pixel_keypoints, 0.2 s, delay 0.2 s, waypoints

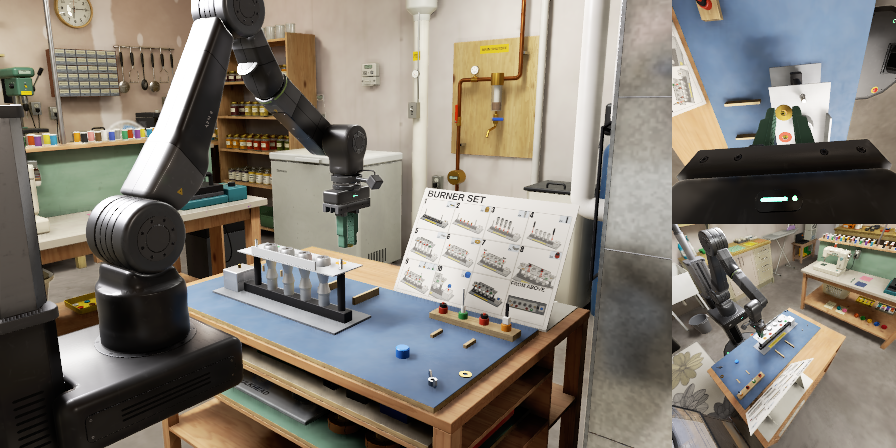R 26 38 1281, 2 97 22, -67 18 -72, 22. Base. Camera 524, -2 -97 -22

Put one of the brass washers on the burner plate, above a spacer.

R503458482508534480499539484 B500500500
